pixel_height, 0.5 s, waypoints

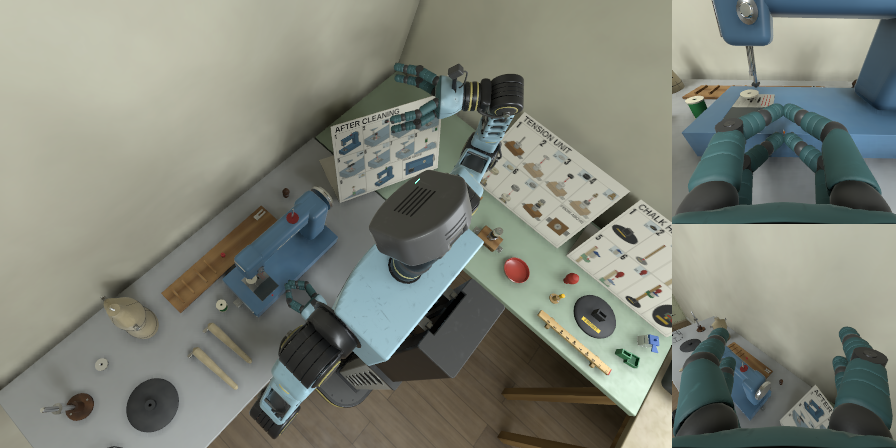R 215 671 584, -95 28 12, 9 -10 99, 112, tips 19 -66 131, 19 66 131, -19 66 131, -19 -66 131. L 0 1219 291, -72 14 68, 68 -1 73, 0, tips 19 6 131, 19 -8 130, -19 -7 131, -19 8 131. Base. Camera 1290, 11 92 38, 99 -12 0

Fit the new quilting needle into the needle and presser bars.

R398097619500500500500t500500500r500500500 L282288091497511498500t500498499i500503498m500505498r500495498 B500500500
